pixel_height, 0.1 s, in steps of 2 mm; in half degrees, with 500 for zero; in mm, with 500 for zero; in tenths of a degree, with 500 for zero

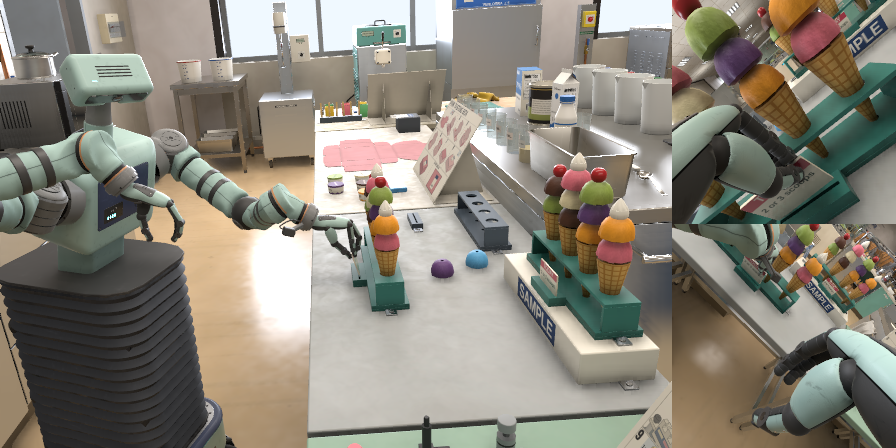R -367 392 1034, 0 100 1, 100 0 1, 37, tips 13 14 105, 17 64 106, 3 64 105. L 4 522 1191, 39 92 -9, -92 38 -9, 0, tips 13 -32 104, 17 -42 105, 3 -44 104. Base. Camera 1398, -2 35 94, 100 6 0

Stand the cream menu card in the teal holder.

R161234503500500500501t500500500m500500500 L351252438500500500501t503481492i499514494m500505498 B500500500
